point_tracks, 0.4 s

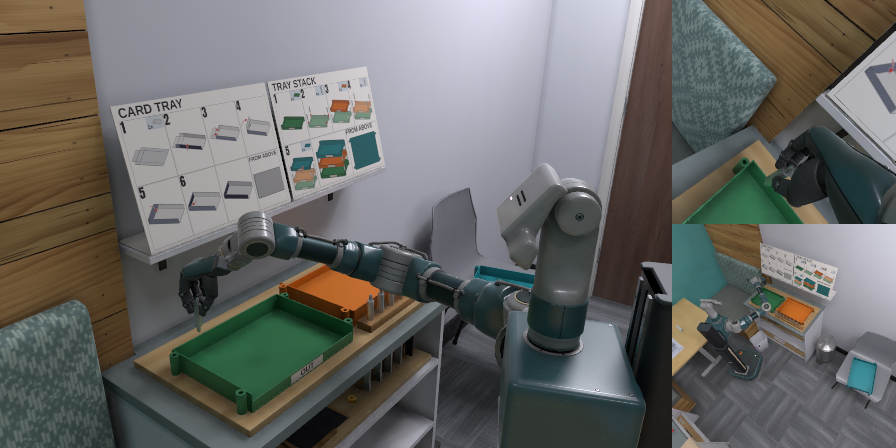R -287 174 1224, -16 90 40, -93 -27 23, 8, tips 15 34 124, 21 58 125, 4 57 126, -13 52 121, -27 54 109. Base. Camera 1566, 0 -93 -36
0: (200.3, 256.0, 1.176)
1: (202.3, 309.1, 1.221)
2: (190.2, 304.9, 1.228)
3: (0.015, 0.034, 0.124)
4: (0.021, 0.058, 0.125)
5: (0.004, 0.057, 0.126)
6: (-0.013, 0.052, 0.121)
7: (-0.027, 0.054, 0.109)
base: (0.000, 0.000, 0.000)

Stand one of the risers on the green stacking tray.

0: (174.0, 270.0, 1.151)
1: (175.3, 322.8, 1.198)
2: (166.7, 319.7, 1.203)
3: (0.015, 0.043, 0.122)
4: (0.020, 0.054, 0.124)
5: (0.005, 0.050, 0.123)
